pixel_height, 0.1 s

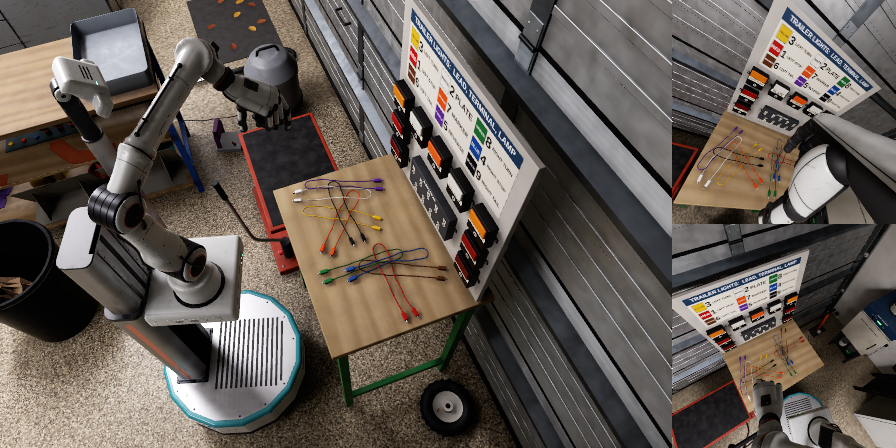R -260 1036 992, -3 100 -4, 100 3 0, 72, tips 22 0 178, 21 126 178, 8 62 106, -14 57 94, -30 55 85. Base. Camera 1564, -5 85 53, 100 5 0

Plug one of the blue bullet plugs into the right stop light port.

R273136496493507503493t500503498i500487500m500500500r500500500l500500500
